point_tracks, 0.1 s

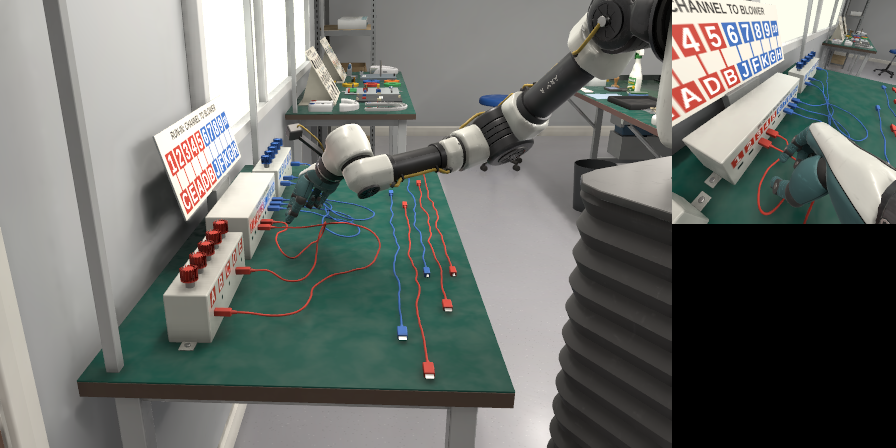R -96 -20 1255, -50 83 24, -8 -33 94, 12, tips 15 28 124, 16 66 126, 7 44 70, -10 40 65, -21 39 58. Base. Camera 507, -1 -94 -35
0: (317.5, 164.0, 1.225)
1: (289.2, 215.6, 1.240)
2: (289.0, 210.8, 1.270)
3: (0.015, 0.028, 0.124)
4: (0.016, 0.066, 0.126)
5: (0.007, 0.044, 0.070)
6: (-0.010, 0.040, 0.065)
7: (-0.021, 0.039, 0.058)
base: (0.000, 0.000, 0.000)

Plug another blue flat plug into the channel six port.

0: (323.2, 169.4, 1.207)
1: (296.9, 223.6, 1.213)
2: (293.9, 218.7, 1.242)
3: (0.014, 0.028, 0.124)
5: (0.007, 0.044, 0.072)
6: (-0.010, 0.040, 0.066)
7: (-0.021, 0.039, 0.059)
